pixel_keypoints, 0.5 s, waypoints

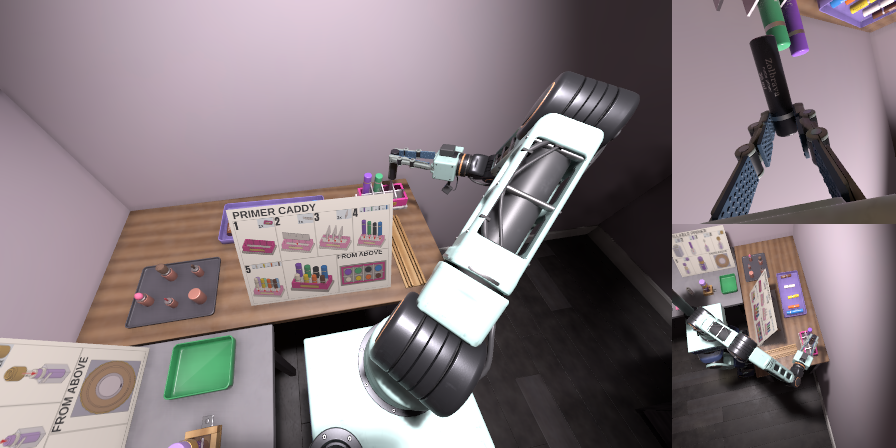R 199 -218 796, -84 -26 48, -51 68 -53, 26. Base. Head -10 54. Camera 735, 0 -59 -81

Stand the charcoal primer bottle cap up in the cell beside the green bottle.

R595425561560409536558414554 B500500500 E500500
